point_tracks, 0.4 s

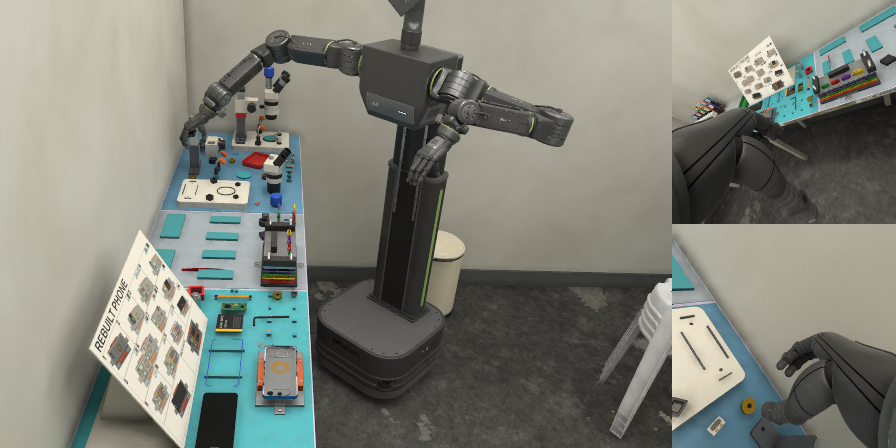R -509 -285 2231, -6 88 48, -92 14 -38, 40, tips 13 13 105, 20 65 105, 5 66 105, -8 34 56, -18 33 50. L 241 -130 1694, -7 87 48, 83 -22 52, 81, tips 13 10 103, 18 -89 104, 3 -90 105, -11 -90 102, -24 -88 86. Base. Camera 1016, 7 -87 -48
0: (192.1, 111.9, 2.174)
1: (202.1, 143.2, 2.243)
2: (185.4, 144.7, 2.220)
3: (0.013, 0.013, 0.105)
4: (0.020, 0.065, 0.105)
5: (0.005, 0.066, 0.105)
6: (-0.008, 0.034, 0.056)
7: (-0.018, 0.033, 0.050)
10: (429.6, 134.3, 1.636)
11: (436.7, 172.2, 1.720)
12: (409.1, 178.8, 1.668)
13: (0.013, 0.010, 0.103)
14: (0.018, -0.089, 0.104)
15: (0.003, -0.090, 0.105)
16: (-0.011, -0.090, 0.102)
17: (-0.024, -0.088, 0.086)
base: (0.000, 0.000, 0.000)

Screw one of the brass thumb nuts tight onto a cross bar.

0: (189.8, 133.1, 2.233)
1: (199.3, 162.8, 2.303)
2: (182.9, 164.4, 2.280)
6: (-0.008, 0.034, 0.055)
10: (429.4, 134.4, 1.636)
11: (436.6, 172.3, 1.720)
12: (408.9, 179.0, 1.668)
